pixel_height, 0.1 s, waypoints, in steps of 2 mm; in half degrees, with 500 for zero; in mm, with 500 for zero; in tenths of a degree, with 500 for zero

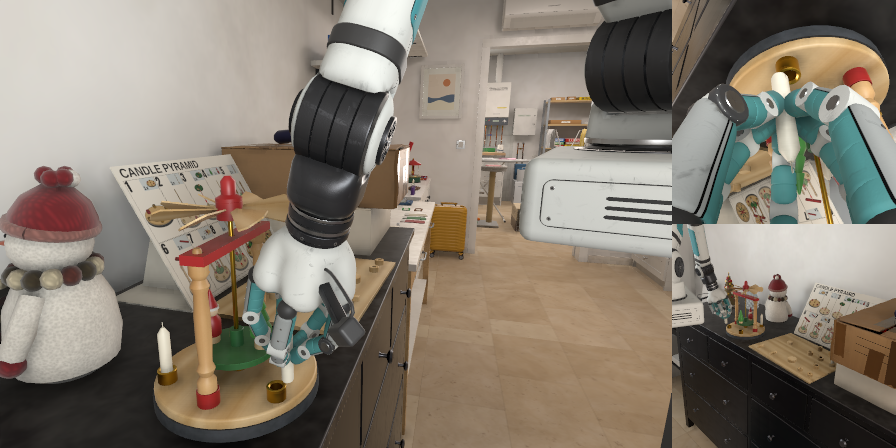R -53 232 420, -23 93 28, -82 -34 47, 9, tips 0 -13 147, 13 -4 147, 8 10 147, -7 10 147, -11 -4 146. Base. Camera 1291, 0 22 98, 100 0 0

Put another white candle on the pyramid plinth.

R276343529500497501491t500514492i481507488m488485488r512484488l517505489 B499500500
